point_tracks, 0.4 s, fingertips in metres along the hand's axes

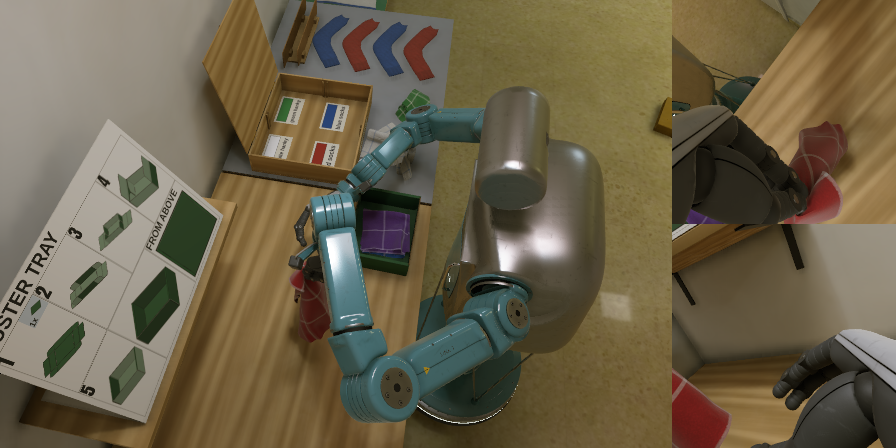R -50 45 1234, -14 99 -7, -99 -14 9, 44, tips 15 18 124, 21 76 125, 4 77 126. L -52 97 1000, -60 22 77, -73 -55 -41, 0, tips 16 -42 123, 22 -48 125, 6 -43 123. Base. Camera 1256, 0 -52 -85
0: (321.7, 193.5, 1.241)
1: (327.5, 243.3, 1.231)
2: (302.0, 239.7, 1.236)
3 thumb: (0.015, 0.018, 0.124)
4 index: (0.021, 0.076, 0.125)
5 middle: (0.004, 0.077, 0.126)
10: (346.2, 262.2, 0.907)
11: (305.3, 269.0, 0.996)
12: (312.8, 274.2, 1.004)
13 thumb: (0.016, -0.042, 0.123)
14 index: (0.022, -0.048, 0.125)
15 middle: (0.006, -0.043, 0.123)
base: (0.000, 0.000, 0.000)

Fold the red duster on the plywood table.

0: (329.0, 199.6, 1.224)
1: (335.0, 249.2, 1.204)
2: (314.5, 247.6, 1.207)
3 thumb: (0.015, 0.029, 0.123)
4 index: (0.021, 0.069, 0.124)
5 middle: (0.004, 0.071, 0.124)
10: (346.3, 262.2, 0.907)
11: (305.3, 269.0, 0.996)
12: (313.0, 274.2, 1.004)
13 thumb: (0.018, -0.068, 0.111)
14 index: (0.019, -0.029, 0.116)
15 middle: (0.005, -0.038, 0.120)
